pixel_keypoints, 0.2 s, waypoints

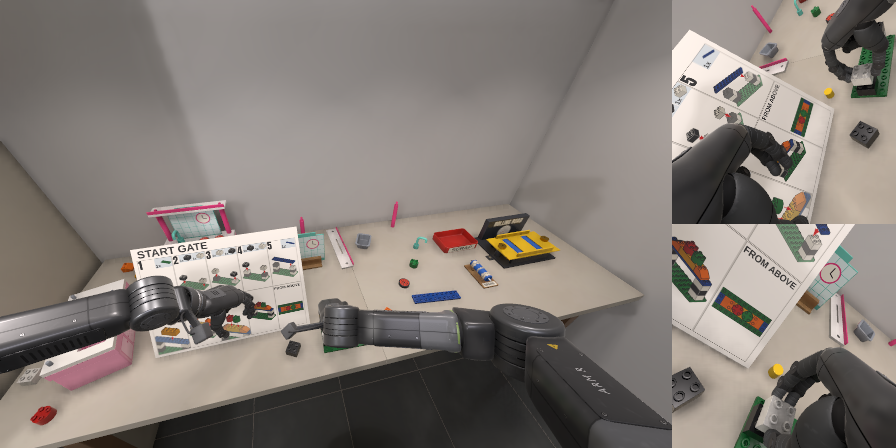R -23 289 657, -1 80 60, -16 -59 79, 27, tips 15 25 124, 24 67 126, 6 68 125, -10 41 58, -21 41 53. L -245 244 595, 0 80 60, -56 50 -66, 49, tips 15 -15 124, 24 -78 125, 7 -78 125, -10 -40 66, -21 -39 59. Base. Camera 1485, 0 -80 -60

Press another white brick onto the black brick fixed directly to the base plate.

R491618503492666512489650493t503528491i498485495m499487495r500500500l500500500 L387600500390660504411632496t500500500i500500500m500500500r500500500l500500500 B500500500
